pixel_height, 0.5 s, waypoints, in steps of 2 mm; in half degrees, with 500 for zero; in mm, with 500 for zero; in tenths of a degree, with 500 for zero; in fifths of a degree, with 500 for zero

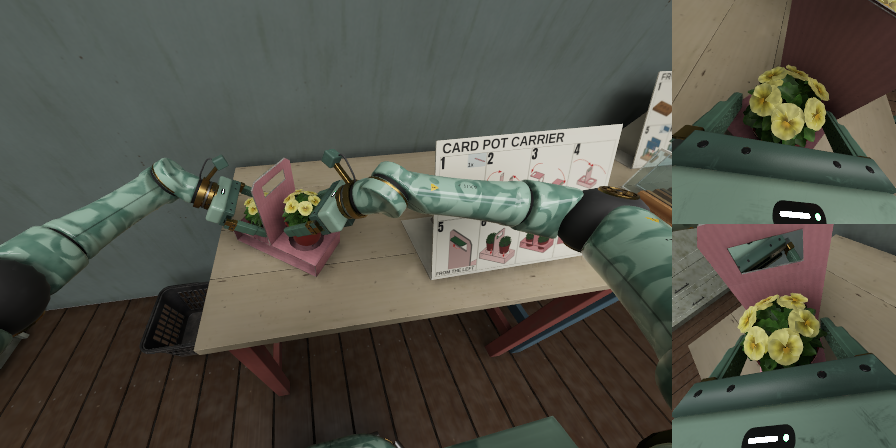R -71 366 370, -75 58 32, 39 0 92, 97. L -177 419 424, 81 57 11, 14 0 -99, 110. Base. Head -11 47. Camera 1290, 0 73 68, 100 0 0

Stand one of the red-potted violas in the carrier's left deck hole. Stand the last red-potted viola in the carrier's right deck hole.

R305227440500500500498 L242204454 B500500500
